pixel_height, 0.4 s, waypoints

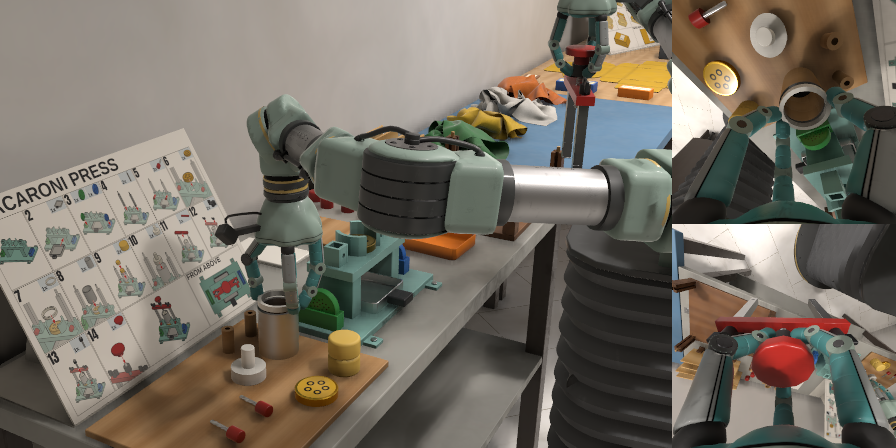R 417 283 1436, 0 100 0, -60 0 -80, 20, tips 0 -19 146, 16 8 145, -16 8 145. L -60 524 1044, 4 100 -4, -86 5 50, 38, tips 0 59 146, 9 -6 149, -9 -7 149. Base. Camera 620, 0 37 93, 100 0 0

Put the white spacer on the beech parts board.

R580066340500500500514t501537475i461473459m537474461 L292302092500500500499t500509499i505497500m495497500 B500500500
